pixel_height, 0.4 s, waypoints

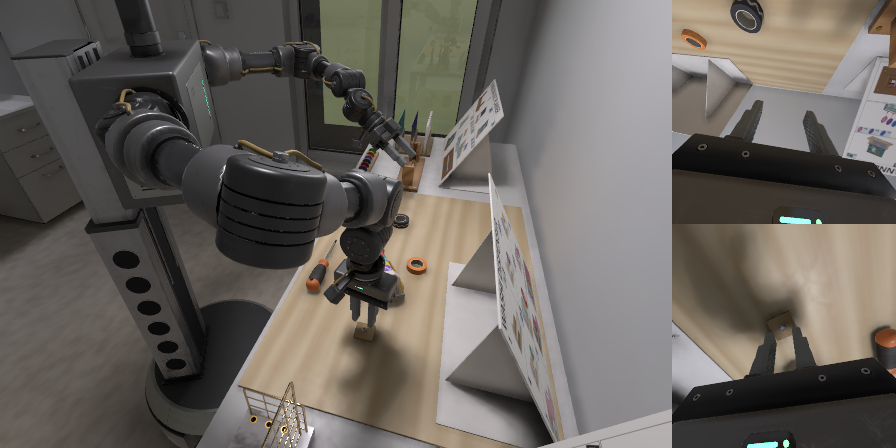R 44 584 486, 0 100 0, -87 0 50, 24. L 196 466 968, 67 60 -43, 54 0 84, 57. Base. Camera 641, -1 59 81, 100 2 0

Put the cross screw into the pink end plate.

R364326027 L406157175 B500500500
